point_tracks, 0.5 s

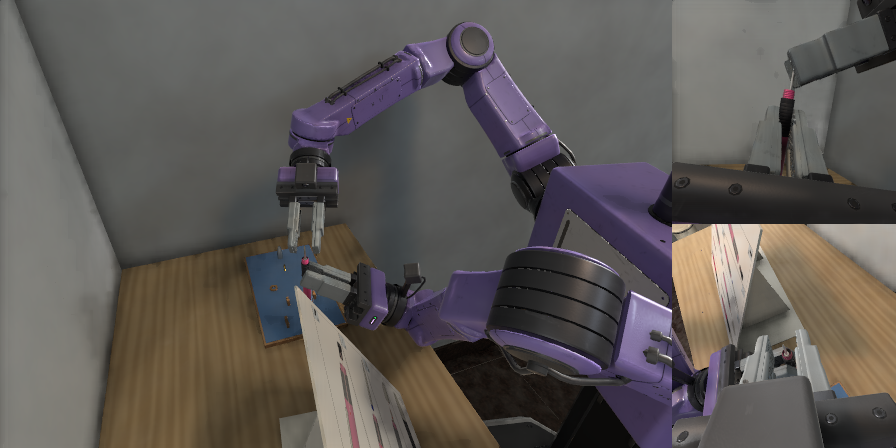R -47 29 603, -3 90 -43, -100 -1 5, 24. L -39 80 627, -91 -37 -19, 4 -55 83, 12. Base. Camera 585, -1 -83 -55
0: (308.5, 174.5, 0.655)
1: (318.2, 242.3, 0.602)
2: (289.0, 241.8, 0.604)
10: (378.1, 299.5, 0.650)
11: (311.0, 267.7, 0.640)
12: (309.0, 281.2, 0.613)
base: (0.000, 0.000, 0.000)

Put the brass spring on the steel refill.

0: (293.7, 138.9, 0.670)
1: (304.1, 209.2, 0.649)
2: (277.1, 208.8, 0.651)
10: (378.2, 299.5, 0.650)
11: (310.6, 270.0, 0.635)
12: (309.4, 278.6, 0.618)
